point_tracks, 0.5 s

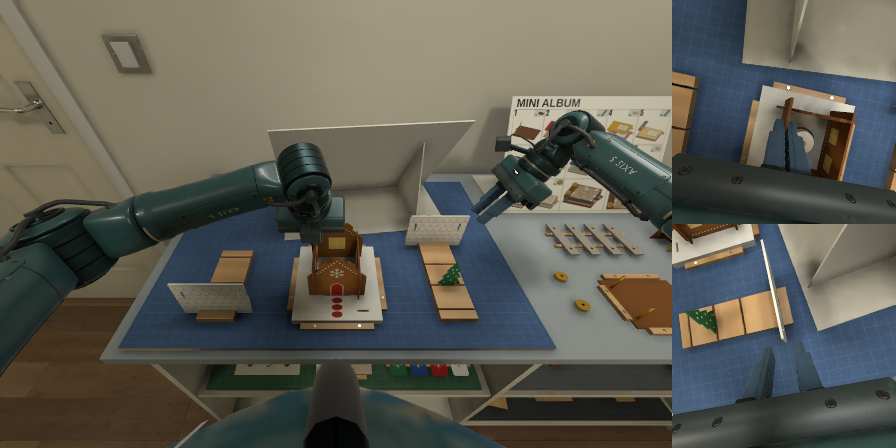R 319 -24 602, -48 64 60, 1 -68 74, 24. L -41 29 545, 0 46 89, 100 0 0, 2. Base. Head 0 43. Camera 501, 0 -73 -68
0: (529.5, 170.9, 0.530)
1: (484.1, 218.9, 0.586)
2: (476.5, 205.9, 0.618)
10: (309.2, 206.5, 0.438)
11: (319.9, 237.3, 0.545)
12: (309.0, 237.3, 0.545)
base: (0.000, 0.000, 0.000)
head: (0.000, 0.750)

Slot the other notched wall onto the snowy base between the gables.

10: (309.6, 212.9, 0.447)
11: (319.8, 241.9, 0.554)
12: (309.7, 241.9, 0.554)
head: (0.002, 0.749)
